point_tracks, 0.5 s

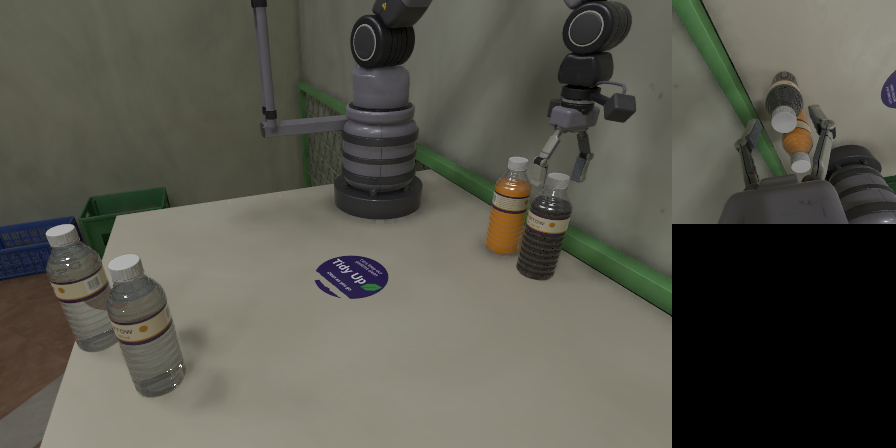R 332 -70 592, 3 88 47, -96 16 -24, 62. Camera 1142, -2 -88 -47
0: (579.1, 92.2, 0.536)
1: (580.1, 172.5, 0.602)
2: (535.2, 179.5, 0.582)

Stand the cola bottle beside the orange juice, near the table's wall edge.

0: (582.5, 77.7, 0.528)
1: (583.2, 160.6, 0.594)
2: (537.6, 167.3, 0.574)
